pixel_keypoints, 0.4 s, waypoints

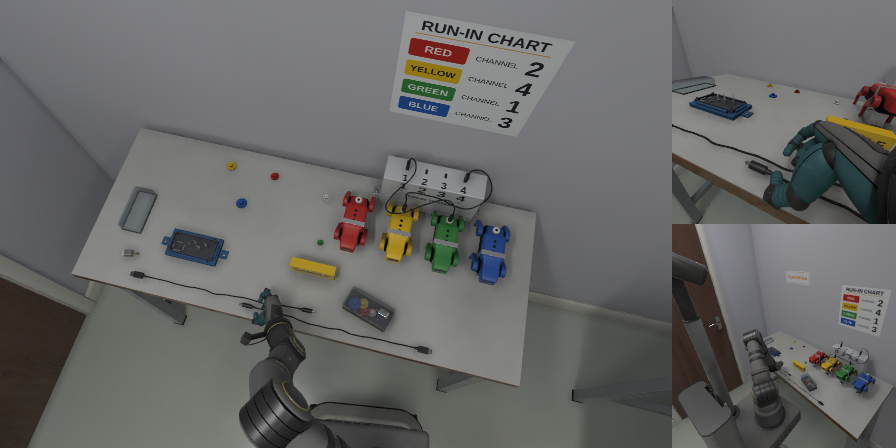R -201 213 1224, -60 17 79, 24 -90 37, 14, tips 14 21 91, 15 58 91, 6 36 62. Base. Camera 1245, 0 -38 -92

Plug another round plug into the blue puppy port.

R432622517411627522415613518t500502499i500496499m499500500 B500500500
